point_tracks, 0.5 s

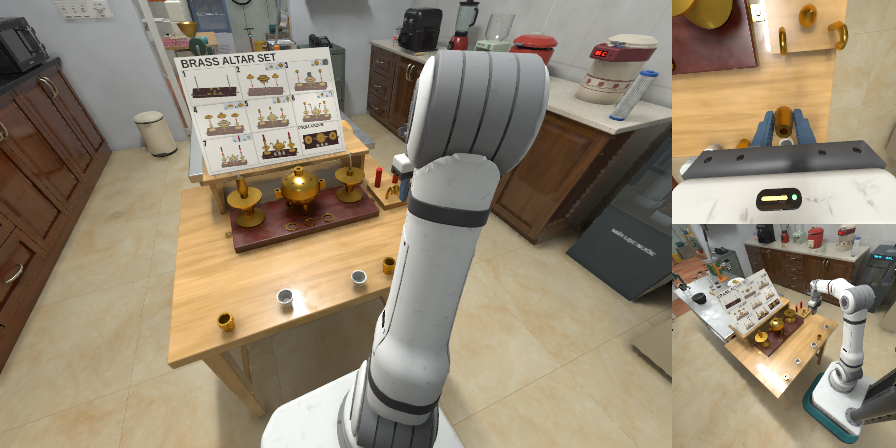R 201 -79 718, 1 73 68, 93 -25 26, 28. Base. Head -23 43. Camera 550, 0 -73 -68
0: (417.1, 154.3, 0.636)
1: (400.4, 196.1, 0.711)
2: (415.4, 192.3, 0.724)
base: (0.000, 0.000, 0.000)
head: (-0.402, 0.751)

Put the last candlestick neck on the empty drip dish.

0: (380.3, 118.7, 0.644)
1: (372.0, 162.7, 0.724)
2: (378.4, 161.3, 0.729)
